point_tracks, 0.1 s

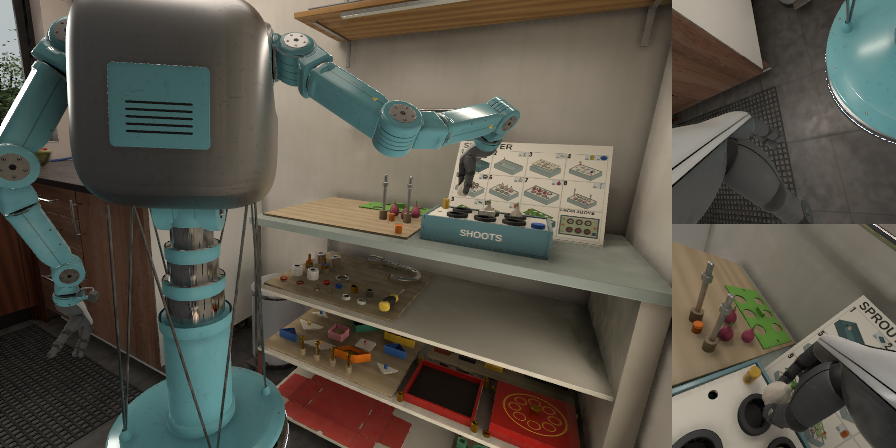R 362 -102 994, -11 96 26, 6 -26 96, 15, tips 15 26 124, 15 68 126, 7 43 66. L -700 334 913, -15 93 -35, 11 -33 -94, 96, tips 15 12 123, 21 -106 124, 4 -106 125. Base. Camera 1007, 4 -97 -23
0: (471.7, 144.0, 0.963)
1: (464.6, 188.1, 0.977)
2: (461.0, 186.1, 1.011)
3: (0.015, 0.026, 0.124)
4: (0.015, 0.068, 0.126)
5: (0.007, 0.043, 0.066)
10: (84.6, 305.1, 0.955)
11: (51.6, 351.7, 0.859)
12: (79.0, 351.3, 0.967)
13: (0.015, 0.012, 0.123)
14: (0.021, -0.106, 0.124)
15: (0.004, -0.106, 0.125)
base: (0.000, 0.000, 0.000)

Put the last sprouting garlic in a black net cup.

0: (471.6, 152.5, 0.965)
1: (464.2, 196.0, 0.986)
2: (462.0, 194.7, 1.006)
3: (0.015, 0.031, 0.124)
4: (0.016, 0.063, 0.125)
10: (84.5, 305.1, 0.955)
11: (51.5, 351.7, 0.859)
12: (78.9, 351.3, 0.967)
